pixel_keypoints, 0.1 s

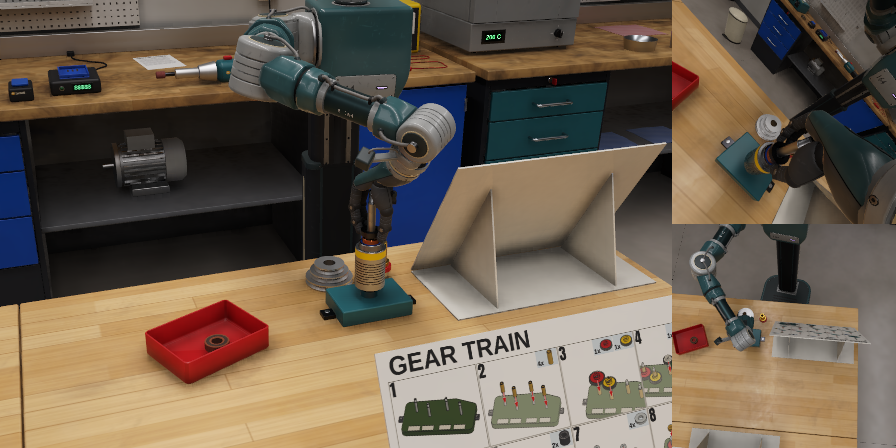R 61 9 1369, -1 91 41, -58 -34 74, 31, tips 15 23 125, 24 70 126, 6 67 126, -10 40 66, -22 39 60. Base. Camera 1583, 1 -91 -41

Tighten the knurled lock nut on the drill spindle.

R537407500540513503528502495t501509498i499494498m500497498r500501498l500500498 B500500500
